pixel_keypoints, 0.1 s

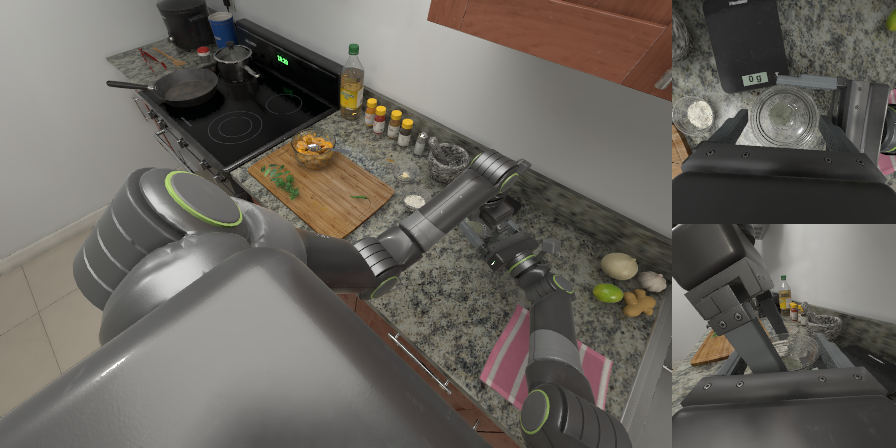R 358 -10 700, -41 -74 54, 91 -34 24, 90. L 356 -6 700, 32 43 84, 42 73 -53, 102. Camera 1631, 0 -58 -81

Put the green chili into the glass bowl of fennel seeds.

R679550500626502501657483498 L650445465661514468626459471
